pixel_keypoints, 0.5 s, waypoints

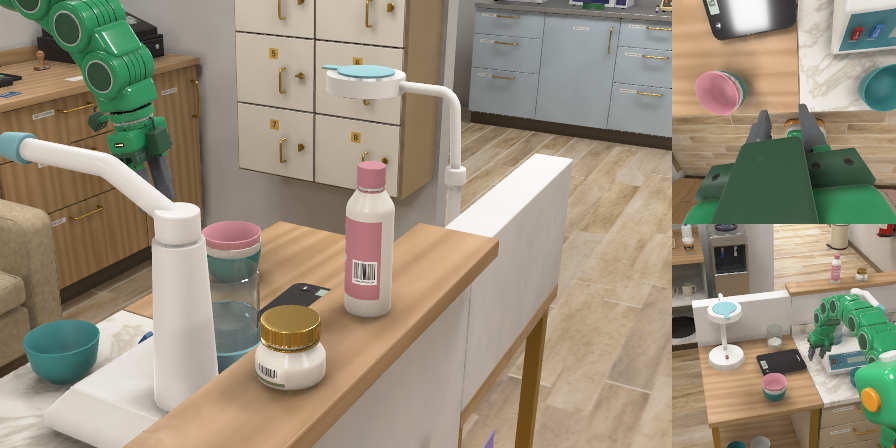R -289 -41 1353, 19 91 36, -39 41 -82, 41. Camera 663, 1 -93 -36

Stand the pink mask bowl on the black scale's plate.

R336403581380477572373496585
